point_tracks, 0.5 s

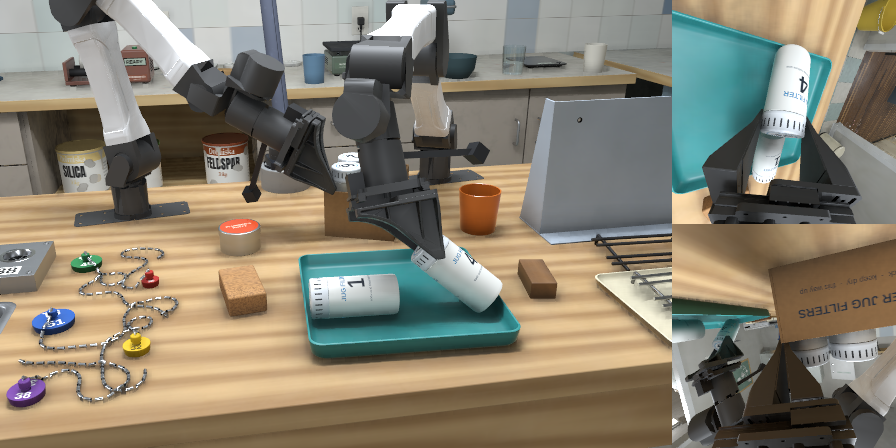R -12 -58 1052, 87 48 -4, 24 -36 90, 2. L 123 33 830, 18 98 -3, 10 -5 -99, 52. Camera 426, -1 -93 -38
0: (262.8, 151.2, 1.056)
1: (326.1, 189.1, 1.042)
2: (329.5, 184.9, 1.062)
10: (414.8, 156.3, 0.833)
11: (439.5, 248.7, 0.794)
12: (425.7, 249.3, 0.865)

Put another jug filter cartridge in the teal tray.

0: (262.8, 151.1, 1.056)
1: (326.2, 188.9, 1.043)
2: (329.3, 185.1, 1.061)
10: (409.0, 184.1, 0.838)
11: (426.5, 277.6, 0.795)
12: (414.0, 277.5, 0.864)
